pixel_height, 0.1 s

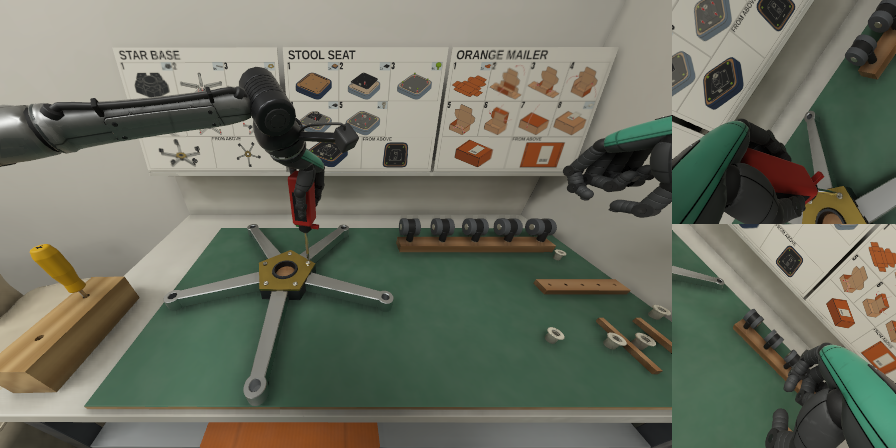R 359 148 271, 0 100 0, -21 0 98, 11, tips 17 29 107, 18 65 107, 6 44 74, -10 40 66, -22 39 60. L -59 221 411, -12 99 3, -33 -1 -94, 36, tips 16 -21 124, 20 -72 125, 3 -71 125, -12 -70 120, -28 -69 109. Base. Head 0 20. Camera 432, 0 54 84, 100 0 0

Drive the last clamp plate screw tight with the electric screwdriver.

R597206284500500500501t500499500i500500500m500500500l501501500 L307205212500500500485t503457482i500525492m501512496r500506499l500500500 B500500500
